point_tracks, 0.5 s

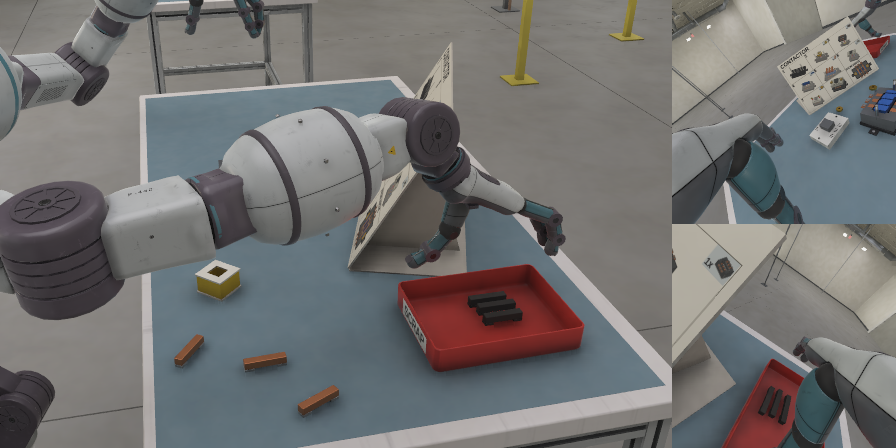R 210 53 1111, 1 87 49, 97 -12 20, 119, tips 21 -44 131, 29 160 131, 6 159 133. L -245 -423 1656, 0 87 49, -99 -7 13, 119, tips 21 14 152, 30 -130 154, 6 -130 154. Base. Camera 676, 0 -87 -49
0: (487.7, 185.1, 1.052)
1: (434.9, 265.7, 1.097)
2: (524.5, 253.1, 1.124)
3: (0.021, -0.044, 0.131)
4: (0.029, 0.160, 0.131)
5: (0.006, 0.159, 0.133)
10: (217.1, -30.2, 1.598)
11: (190.4, 26.1, 1.665)
12: (252.8, 28.4, 1.647)
13: (0.021, 0.014, 0.152)
14: (0.030, -0.130, 0.154)
15: (0.006, -0.130, 0.154)
base: (0.000, 0.000, 0.000)

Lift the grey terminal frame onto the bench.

0: (457.1, 181.6, 1.052)
1: (409.1, 266.0, 1.090)
2: (496.3, 247.8, 1.127)
3: (0.022, -0.032, 0.141)
4: (0.029, 0.151, 0.138)
5: (0.006, 0.152, 0.139)
